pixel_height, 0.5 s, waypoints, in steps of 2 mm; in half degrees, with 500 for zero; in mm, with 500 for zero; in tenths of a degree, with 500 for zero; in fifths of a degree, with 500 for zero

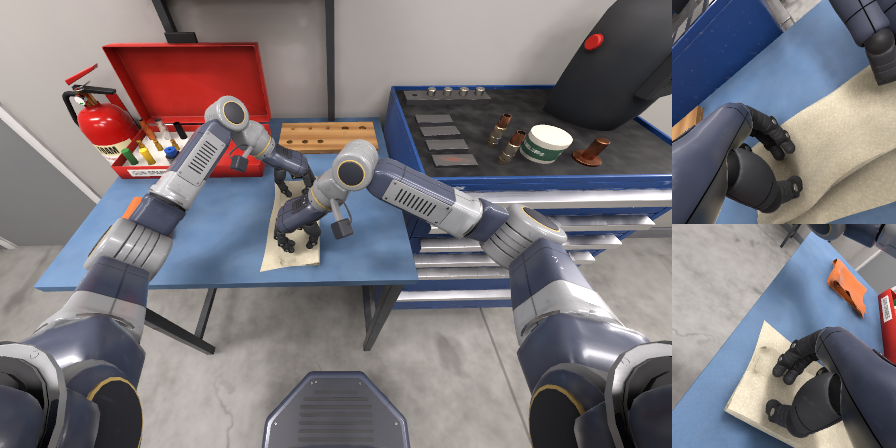R -80 467 304, 0 100 0, -100 0 -5, 25, tips 15 27 124, 24 67 125, 6 67 126, -10 40 66, -21 39 60. L -105 469 470, 0 100 0, -100 0 -8, 25, tips 15 -27 124, 23 -67 125, 6 -67 125, -10 -40 66, -22 -39 60. Base. Head 0 52. Camera 1339, 0 79 61, 100 0 0

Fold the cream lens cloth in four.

R301245433500501499501t501500501i500500500m500500500r500499500l500500500 L296193433500500500501t500500500i500500500m500500500r499500500l500500500 B500499500
